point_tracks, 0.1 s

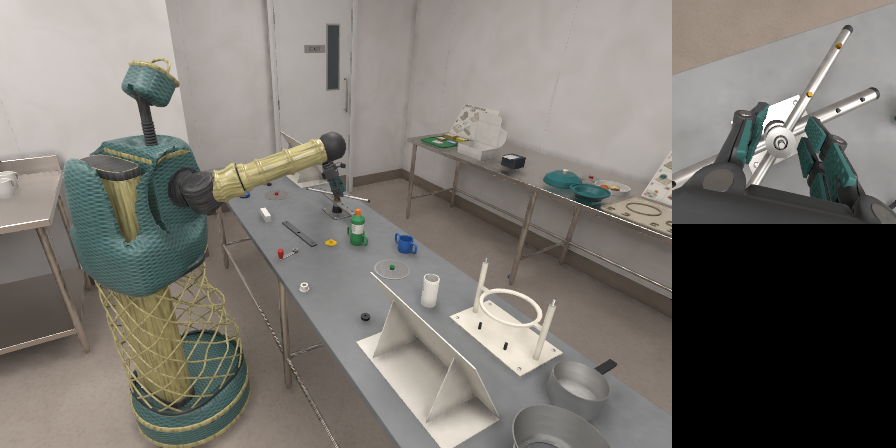R 18 -173 2102, 37 85 36, -18 45 -87, 50. Base. Camera 930, 1 -89 -46
0: (330.0, 170.6, 2.058)
1: (339.4, 188.4, 2.132)
2: (337.2, 193.3, 2.071)
base: (0.000, 0.000, 0.000)

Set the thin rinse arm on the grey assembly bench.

0: (329.9, 170.5, 2.058)
1: (339.0, 189.0, 2.122)
2: (337.5, 192.3, 2.081)
